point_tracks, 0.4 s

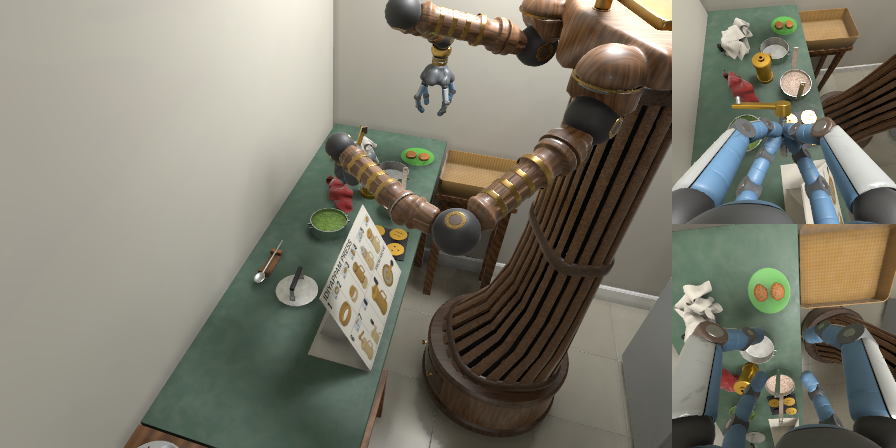R 397 -480 2024, -1 76 65, 38 60 -71, 83, tips 0 -51 179, 51 0 179, 0 51 179, -51 0 179. L 90 -158 1620, 28 19 94, 86 -47 -16, 5, tips 0 11 176, 13 -3 177, 3 -14 177, -12 2 176. Base. Camera 1246, 1 -76 -65
0: (436.3, 77.4, 1.947)
1: (425.8, 100.0, 2.061)
2: (438.9, 110.9, 1.988)
3: (0.000, -0.051, 0.179)
4: (0.051, 0.000, 0.179)
5: (0.000, 0.051, 0.179)
6: (-0.051, 0.000, 0.179)
10: (353.6, 163.8, 1.507)
11: (366.0, 172.8, 1.618)
12: (359.3, 176.6, 1.623)
13: (0.000, 0.011, 0.176)
14: (0.013, -0.003, 0.177)
15: (0.003, -0.014, 0.177)
16: (-0.012, 0.002, 0.176)
base: (0.000, 0.000, 0.000)

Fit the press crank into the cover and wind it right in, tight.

5: (0.001, 0.051, 0.179)
10: (360.9, 156.5, 1.615)
11: (369.8, 157.4, 1.729)
12: (365.1, 160.8, 1.734)
13: (0.000, -0.004, 0.166)
14: (-0.011, 0.001, 0.160)
15: (0.000, 0.010, 0.160)
16: (0.011, 0.000, 0.160)
